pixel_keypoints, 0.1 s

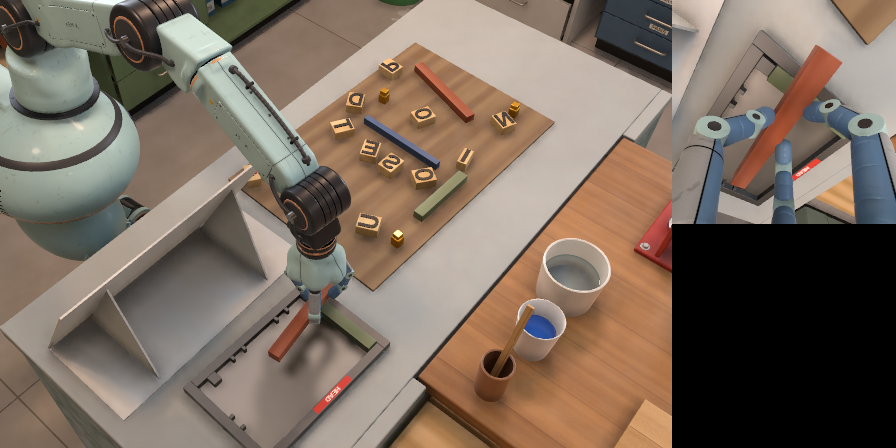R -31 122 1227, -1 61 79, 84 43 -32, 34, tips 0 -18 147, 25 14 146, -25 14 147. Base. Camera 1116, 1 -62 -79

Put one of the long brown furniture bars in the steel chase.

R469590477461640478479662480t500509496i501494499m499494499 B500500500
